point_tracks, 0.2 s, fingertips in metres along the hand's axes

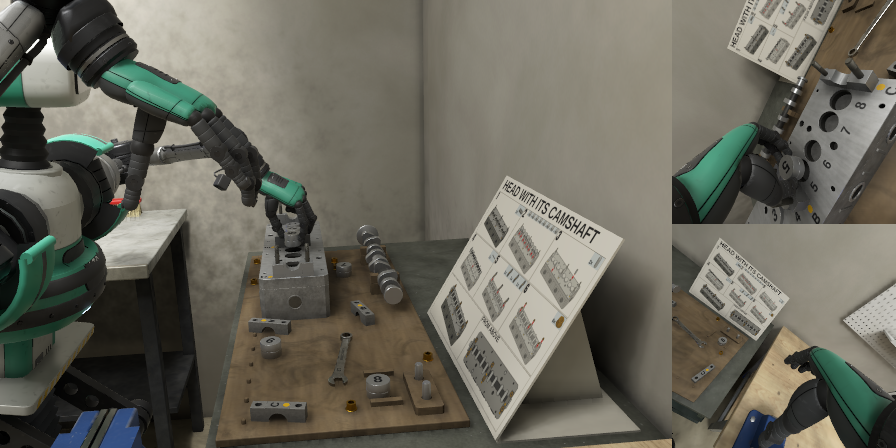R -146 -29 629, 5 97 26, 100 -7 5, 96, tips 15 -12 123, 21 106 124, 4 106 125, -13 107 122, -28 104 102. L -93 18 1328, 12 84 53, -97 -3 26, 28, tips 15 -25 124, 25 -68 126, 6 -68 125, -10 -43 56, -22 -42 51. Base. Camera 1341, -5 -97 -26
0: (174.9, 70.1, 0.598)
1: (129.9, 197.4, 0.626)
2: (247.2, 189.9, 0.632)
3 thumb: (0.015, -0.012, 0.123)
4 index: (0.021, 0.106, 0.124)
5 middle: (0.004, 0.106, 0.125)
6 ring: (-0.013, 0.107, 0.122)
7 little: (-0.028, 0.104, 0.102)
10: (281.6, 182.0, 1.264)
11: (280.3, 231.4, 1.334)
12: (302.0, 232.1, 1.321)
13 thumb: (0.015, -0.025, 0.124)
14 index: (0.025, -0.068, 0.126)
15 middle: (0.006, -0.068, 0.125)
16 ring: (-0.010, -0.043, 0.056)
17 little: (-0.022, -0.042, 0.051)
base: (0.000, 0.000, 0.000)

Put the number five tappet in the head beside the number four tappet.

10: (280.9, 185.5, 1.268)
11: (283.2, 234.5, 1.337)
12: (298.2, 234.9, 1.328)
13 thumb: (0.016, -0.039, 0.121)
14 index: (0.023, -0.059, 0.124)
15 middle: (0.006, -0.062, 0.123)
16 ring: (-0.010, -0.044, 0.056)
17 little: (-0.021, -0.042, 0.051)
